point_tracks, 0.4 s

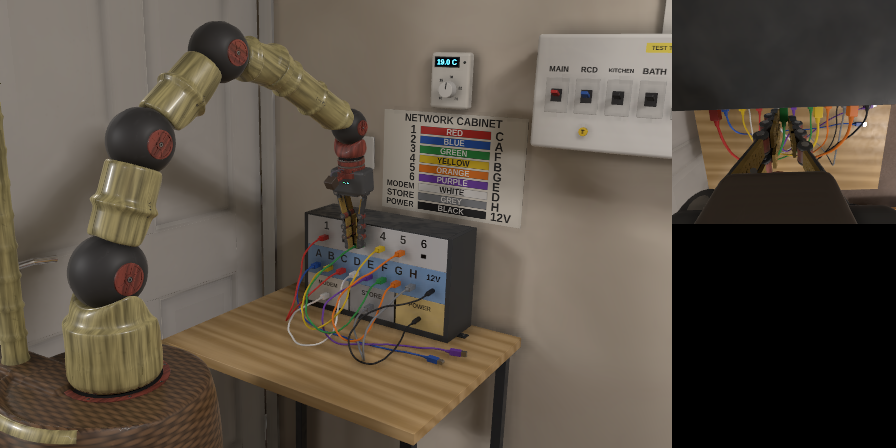R 48 37 1667, 6 94 34, 82 15 -55, 13. Camera 678, 1 -97 -25
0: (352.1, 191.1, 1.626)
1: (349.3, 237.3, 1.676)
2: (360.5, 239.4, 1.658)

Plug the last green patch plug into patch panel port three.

0: (354.7, 190.0, 1.635)
1: (354.4, 236.3, 1.682)
2: (361.3, 237.5, 1.671)
